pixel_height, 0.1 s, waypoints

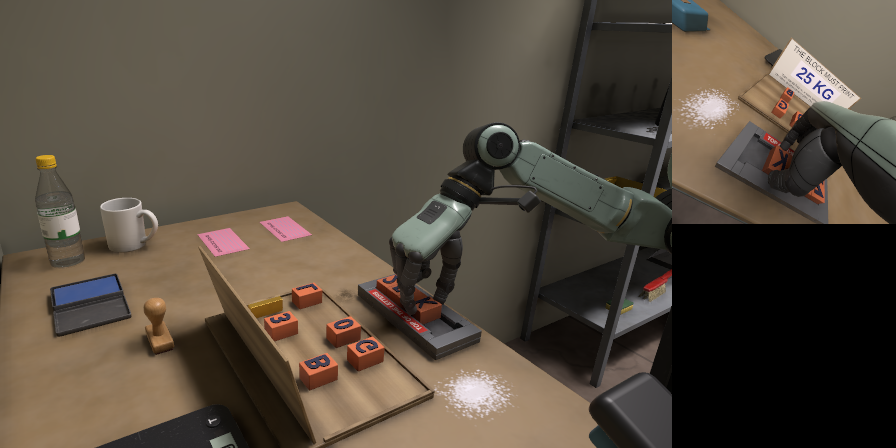R 145 416 676, 0 100 -1, -87 -1 -49, 25, tips 19 24 149, 21 82 150, 8 54 75, -14 51 67. Camera 464, 1 39 92, 100 -1 0

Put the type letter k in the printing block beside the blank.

R423300047500500500486t500501500i500500501m500500501r500500500
